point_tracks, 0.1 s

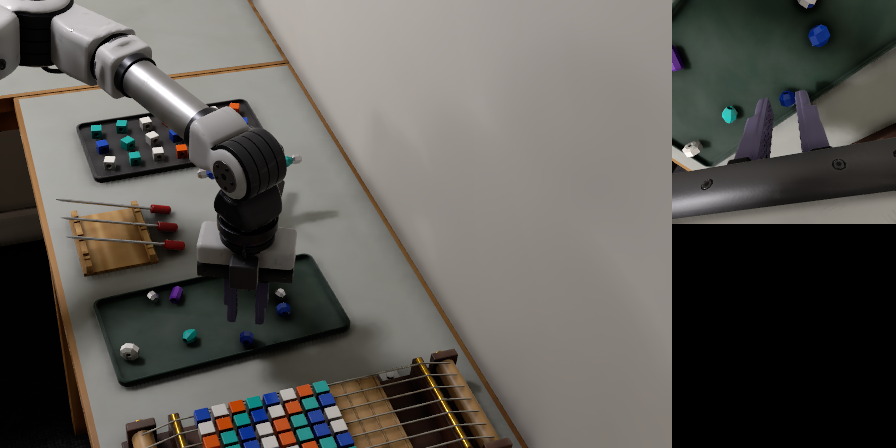R -110 106 1243, -7 77 64, 100 8 1, 23. Base. Camera 930, 7 -77 -64
0: (246.6, 235.6, 1.167)
1: (227.8, 308.5, 1.243)
2: (262.8, 311.5, 1.243)
base: (0.000, 0.000, 0.000)

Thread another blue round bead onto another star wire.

0: (247.6, 241.7, 1.167)
1: (228.8, 314.8, 1.243)
2: (263.9, 316.8, 1.244)
